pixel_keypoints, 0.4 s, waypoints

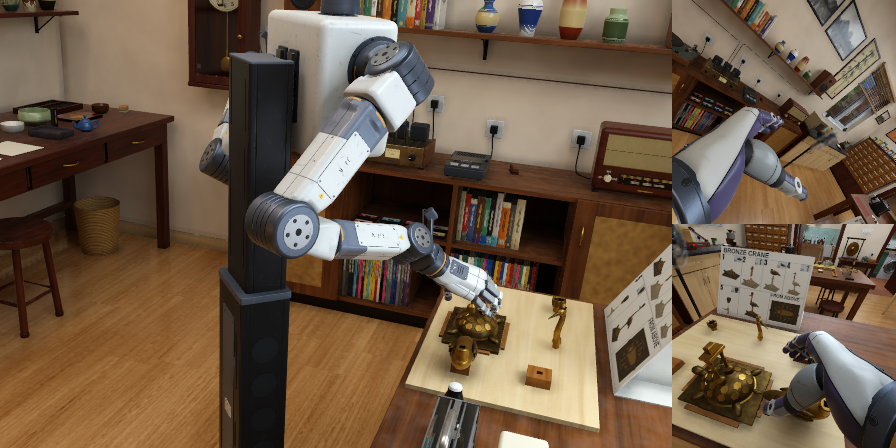R 290 160 1456, 22 64 74, 94 8 -34, 83, tips 15 -2 125, 21 96 125, 4 96 125, -12 96 121, -27 94 107. L -24 -427 1922, 96 25 -11, -20 36 -91, 96, tips 15 12 123, 21 -106 124, 4 -106 125, -13 -107 122, -28 -104 102. Base. Camera 782, 6 -94 -34

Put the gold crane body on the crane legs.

R622568518600643485649647485t500499500i500500500m500500499r500500500l499503498 L451260500
